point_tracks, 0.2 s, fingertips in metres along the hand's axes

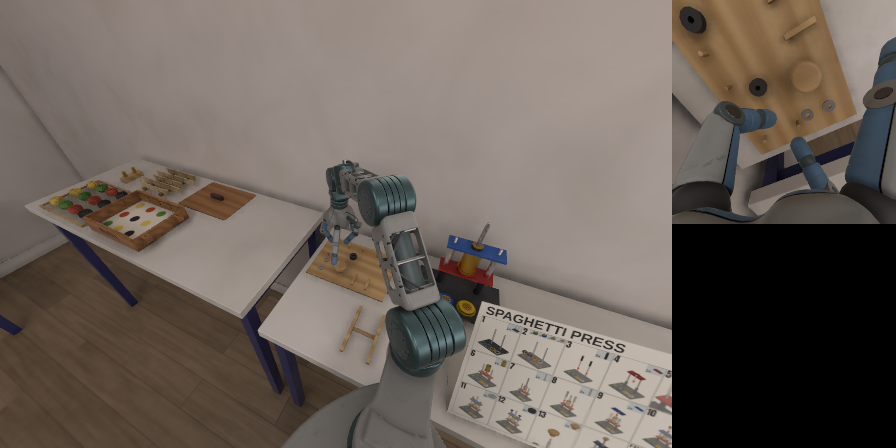R 12 58 946, 0 77 64, -99 -9 12, 31, tips 0 -25 157, 124 0 138, 0 25 157, -124 0 138. Base. Camera 761, 0 -77 -64
0: (338.3, 213.0, 0.869)
1: (345.0, 239.2, 0.943)
2: (331.4, 237.9, 0.949)
3 thumb: (0.000, -0.025, 0.157)
4 index: (0.124, 0.000, 0.138)
5 middle: (0.000, 0.025, 0.157)
6 ring: (-0.124, 0.000, 0.138)
base: (0.000, 0.000, 0.000)

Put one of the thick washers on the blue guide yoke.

0: (329.9, 222.5, 0.884)
1: (337.3, 247.3, 0.960)
2: (323.4, 246.3, 0.964)
3 thumb: (0.000, -0.026, 0.157)
4 index: (0.123, 0.000, 0.139)
5 middle: (0.000, 0.026, 0.157)
6 ring: (-0.123, 0.000, 0.139)
